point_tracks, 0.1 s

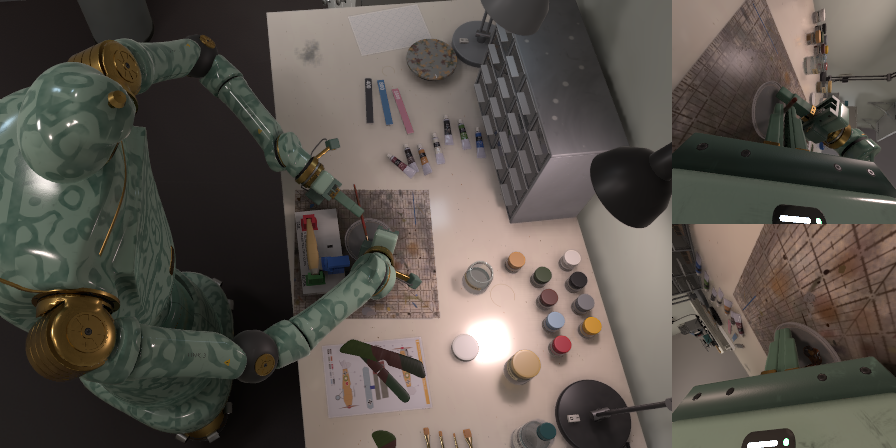R 116 34 1473, 21 -34 92, -23 90 38, 0. L 47 -30 1453, 77 60 21, 16 14 -98, 4. Base. Camera 1354, 3 -44 -90
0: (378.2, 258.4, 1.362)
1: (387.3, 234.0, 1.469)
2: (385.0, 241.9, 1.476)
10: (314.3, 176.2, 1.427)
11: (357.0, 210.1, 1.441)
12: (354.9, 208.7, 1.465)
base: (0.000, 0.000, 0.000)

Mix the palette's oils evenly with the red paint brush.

0: (377.8, 258.9, 1.367)
1: (386.7, 235.1, 1.474)
2: (384.4, 242.9, 1.481)
10: (312.3, 169.2, 1.436)
11: (354.5, 202.8, 1.452)
12: (352.9, 201.8, 1.472)
